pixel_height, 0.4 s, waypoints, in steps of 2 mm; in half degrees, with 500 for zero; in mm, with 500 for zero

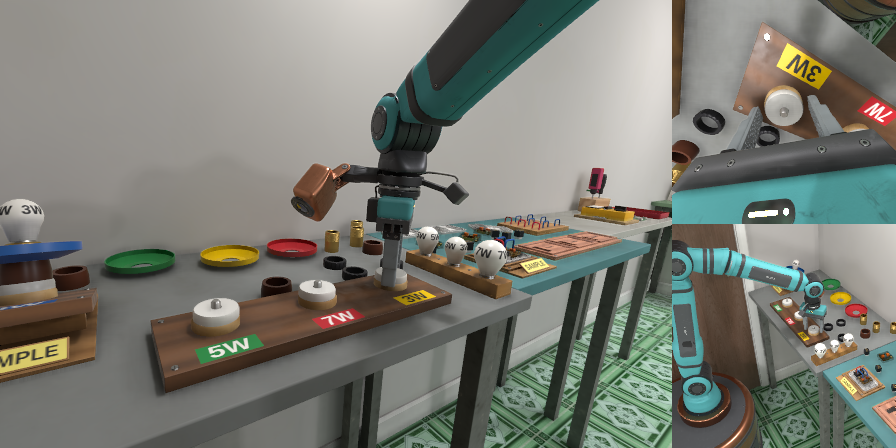R 98 180 511, 0 100 0, -27 0 -96, 64. Camera 978, 1 21 98, 100 -5 0

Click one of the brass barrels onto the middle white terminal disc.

R391236425500479500500
